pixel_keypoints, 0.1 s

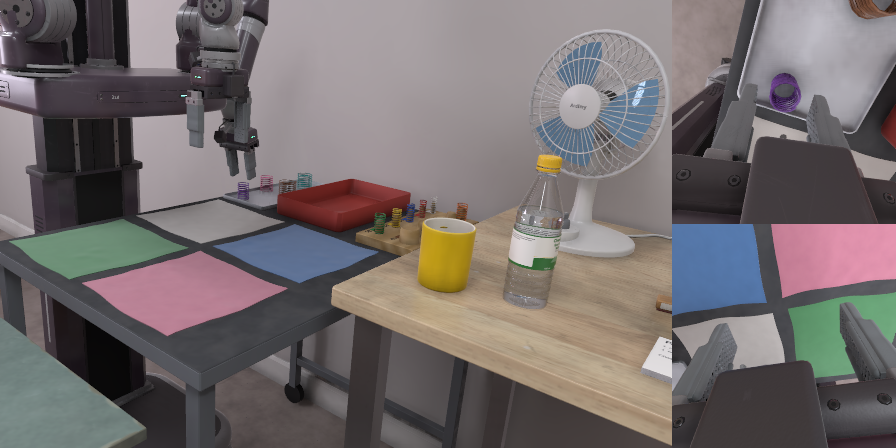R -212 -157 1044, -7 95 30, -62 19 -76, 94. L -250 -138 1539, 4 88 48, 87 21 -45, 46. Base. Camera 421, 7 -95 -30

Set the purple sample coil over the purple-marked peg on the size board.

R384269500407367500358374500 L401358500 B500500500
